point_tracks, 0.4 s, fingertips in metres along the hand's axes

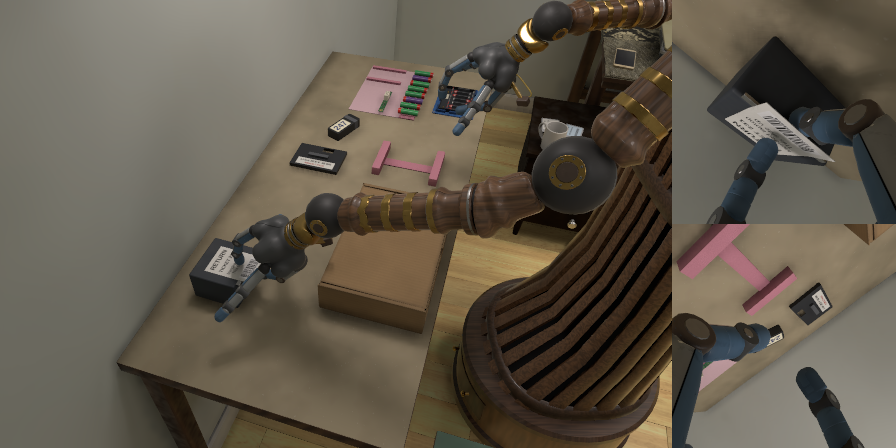R 292 -306 1344, -62 47 62, -76 -54 -35, 40, tips 0 -30 179, 146 0 157, 0 30 179, -146 0 157. L -188 91 1173, -61 38 69, 71 64 28, 22, tips 0 20 179, 145 0 158, 0 -21 179, -146 0 158. Base. Camera 1776, -1 -71 -71
0: (491.0, 68.8, 1.269)
1: (460.4, 107.5, 1.355)
2: (443.9, 92.5, 1.334)
3 thumb: (0.000, -0.030, 0.179)
4 index: (0.146, 0.000, 0.157)
5 middle: (0.000, 0.030, 0.179)
6 ring: (-0.146, 0.000, 0.157)
10: (278.2, 245.6, 1.090)
11: (255.5, 270.7, 1.179)
12: (240.9, 258.7, 1.167)
13 thumb: (0.000, 0.020, 0.179)
14 index: (0.145, 0.000, 0.158)
15 middle: (0.000, -0.021, 0.179)
16 ring: (-0.146, 0.000, 0.158)
base: (0.000, 0.000, 0.000)

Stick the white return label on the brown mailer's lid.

0: (490.9, 68.8, 1.269)
1: (460.4, 107.6, 1.355)
2: (443.9, 92.6, 1.333)
4 index: (0.146, 0.000, 0.158)
10: (278.5, 242.6, 1.082)
11: (253.1, 265.9, 1.169)
12: (243.7, 258.2, 1.162)
13 thumb: (0.000, 0.012, 0.179)
14 index: (0.147, 0.000, 0.157)
15 middle: (0.000, -0.012, 0.179)
